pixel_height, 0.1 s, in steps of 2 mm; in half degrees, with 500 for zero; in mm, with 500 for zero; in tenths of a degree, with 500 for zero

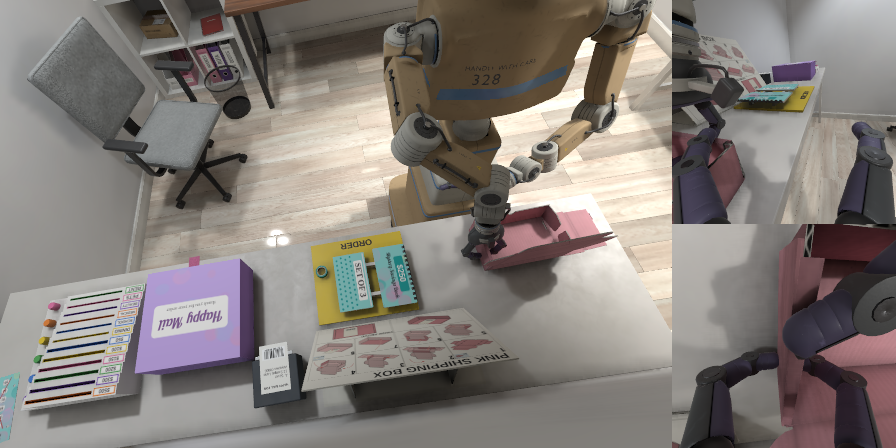R 323 953 343, 15 97 -21, 98 -12 16, 6, tips 0 -12 130, 0 10 129. L 269 901 484, -88 7 -47, -47 7 88, 126, tips 0 85 140, 0 -86 140. Base. Camera 1767, -11 89 44, 99 12 0

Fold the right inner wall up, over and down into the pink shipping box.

R483255408500499498494t500504498i500495498 L458204439508500502500t500501500i500503501 B500500500
